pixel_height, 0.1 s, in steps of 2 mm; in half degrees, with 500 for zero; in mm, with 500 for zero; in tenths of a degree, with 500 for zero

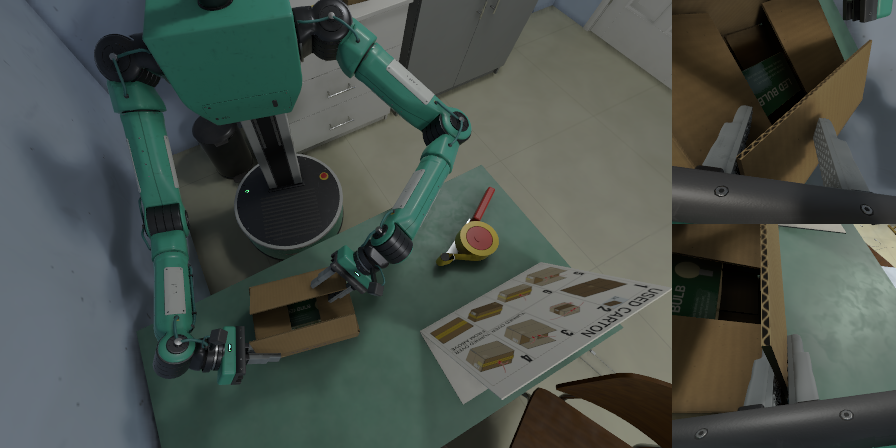R -164 760 16, 86 51 2, 26 -42 -87, 7. L -50 745 160, -75 55 -37, -66 -59 46, 51. Base. Camera 1658, -3 91 41, 100 3 0

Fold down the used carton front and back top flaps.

R274352448481499494494 L325293450500499499499 B500500500
